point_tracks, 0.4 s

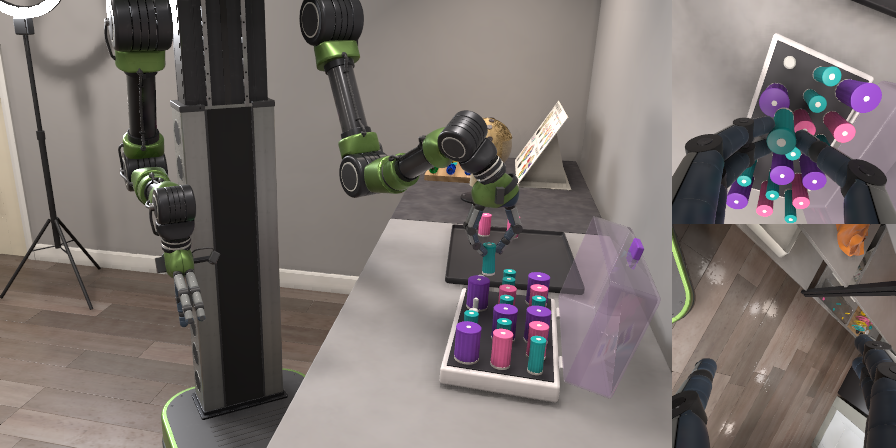R -301 192 1288, 21 97 -14, 37 -21 -91, 126, tips 0 -75 146, 12 74 147, -12 74 147. L 310 45 1259, 0 94 33, 100 0 -1, 17, tips 0 17 144, 12 -17 146, -12 -16 146. Base. Camera 636, 0 -94 -33
0: (177.5, 259.5, 1.304)
1: (182.7, 319.1, 1.354)
2: (193.8, 313.8, 1.221)
3: (0.000, -0.075, 0.146)
4: (0.012, 0.074, 0.147)
5: (-0.012, 0.074, 0.147)
10: (494.6, 187.9, 1.220)
11: (498.9, 245.6, 1.259)
12: (480.5, 245.5, 1.259)
13: (0.000, 0.017, 0.144)
14: (0.012, -0.017, 0.146)
15: (-0.012, -0.016, 0.146)
base: (0.000, 0.000, 0.000)

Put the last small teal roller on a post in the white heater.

0: (177.4, 259.5, 1.304)
1: (182.6, 319.2, 1.354)
2: (193.7, 313.9, 1.221)
10: (483.5, 207.0, 1.188)
11: (484.5, 265.7, 1.227)
12: (473.1, 265.3, 1.229)
13: (0.000, 0.006, 0.140)
14: (0.012, -0.007, 0.142)
15: (-0.012, -0.007, 0.143)
